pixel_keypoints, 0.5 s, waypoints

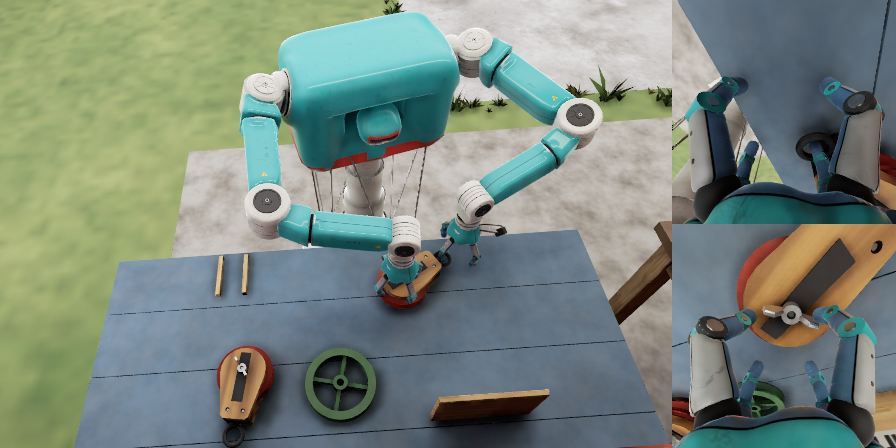R 153 148 1163, 5 57 82, 49 71 -51, 79, tips 0 -46 123, 48 0 123, 0 46 123, -46 0 123. L 330 67 1279, 3 58 82, 54 68 -50, 98, tips 0 56 123, 56 0 123, 0 -56 123, -56 0 123. Base. Camera 1944, -4 -58 -81

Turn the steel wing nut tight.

R544559497531571499554621495t500500500i498500500m500501500r499500500 L629497500636561498605512501t500500500i500500500m500500500r500500500
